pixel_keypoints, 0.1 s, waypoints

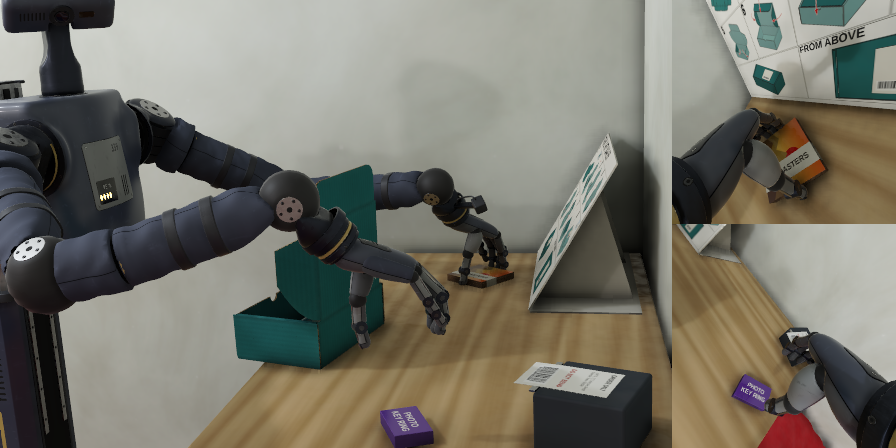R 79 133 1133, 19 96 23, 97 -22 13, 76, tips 15 1 125, 21 92 125, 4 92 125, -12 93 122, -28 94 108. L 301 99 1819, 8 97 23, -82 19 -54, 91, tips 15 11 123, 21 -95 126, 4 -95 125, -13 -93 121, -28 -94 108. Base. Camera 510, -6 -98 -21

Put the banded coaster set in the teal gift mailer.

R546521500524670500599641501t500500500i500500500m500500500r500500500l500500500 L644486500629580502663563498t500487502i500507501m500503500r500502500l500500500 B500500501
